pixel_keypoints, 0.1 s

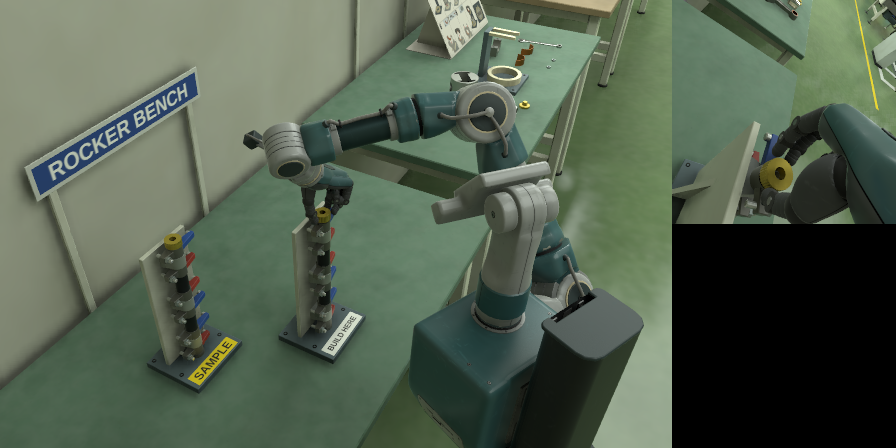R -24 -23 1226, 1 78 63, 64 -49 60, 32, tips 16 22 124, 24 70 125, 6 69 125, -10 42 56, -22 42 51. Base. Camera 1825, 0 -78 -63

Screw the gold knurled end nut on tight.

R484403500479494497493469504t500499501i500501500m500501500r500500500l501499500 B500500500
